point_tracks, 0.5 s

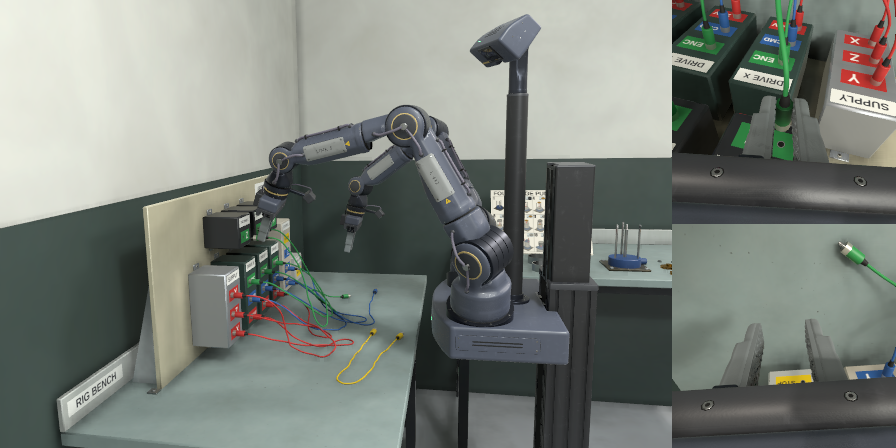R 45 83 2001, -18 96 20, -19 16 -97, 34. L -191 28 1480, -30 86 41, -19 37 -91, 13. Base. Camera 574, -2 -99 -16
0: (354.0, 213.8, 1.977)
1: (348.8, 244.9, 2.026)
2: (346.3, 248.0, 1.975)
10: (274.0, 193.3, 1.430)
11: (260.3, 236.1, 1.465)
12: (264.2, 231.2, 1.495)
base: (0.000, 0.000, 0.000)

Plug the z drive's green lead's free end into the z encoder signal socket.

0: (354.0, 213.8, 1.977)
1: (348.8, 244.9, 2.027)
2: (346.3, 248.0, 1.975)
10: (268.5, 192.8, 1.432)
11: (254.2, 233.9, 1.472)
12: (256.6, 230.9, 1.491)
